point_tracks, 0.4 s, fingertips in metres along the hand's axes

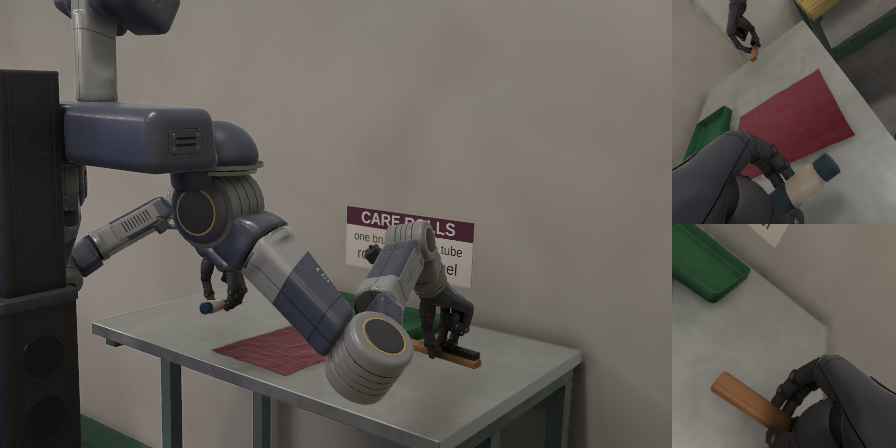R 183 220 1378, -2 99 17, 68 -11 72, 17, tips 15 30 125, 24 62 125, 6 62 125, -10 43 56, -22 41 51. L -242 166 1641, -2 98 17, -89 -9 44, 27, tips 15 -24 124, 23 -66 125, 6 -67 125, -10 -42 56, -22 -41 51. Base. Camera 521, 2 -98 -17
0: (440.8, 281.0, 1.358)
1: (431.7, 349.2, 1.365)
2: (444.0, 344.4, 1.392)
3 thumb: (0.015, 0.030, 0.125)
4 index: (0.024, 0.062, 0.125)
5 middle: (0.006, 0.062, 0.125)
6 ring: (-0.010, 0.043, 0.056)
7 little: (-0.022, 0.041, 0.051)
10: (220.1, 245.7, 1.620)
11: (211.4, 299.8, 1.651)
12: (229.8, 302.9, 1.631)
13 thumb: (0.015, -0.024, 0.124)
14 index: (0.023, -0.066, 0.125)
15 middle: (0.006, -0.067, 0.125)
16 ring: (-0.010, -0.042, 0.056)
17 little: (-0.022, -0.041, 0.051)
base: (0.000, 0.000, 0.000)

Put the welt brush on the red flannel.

0: (425.3, 278.4, 1.377)
1: (419.1, 344.6, 1.390)
2: (426.5, 341.7, 1.407)
3 thumb: (0.016, 0.042, 0.121)
4 index: (0.023, 0.057, 0.124)
5 middle: (0.006, 0.056, 0.123)
6 ring: (-0.010, 0.042, 0.056)
7 little: (-0.021, 0.041, 0.052)
10: (221.6, 244.7, 1.630)
11: (215.2, 299.2, 1.656)
12: (228.7, 300.9, 1.645)
13 thumb: (0.016, -0.035, 0.122)
14 index: (0.023, -0.062, 0.124)
15 middle: (0.006, -0.062, 0.123)
17 little: (-0.021, -0.041, 0.051)
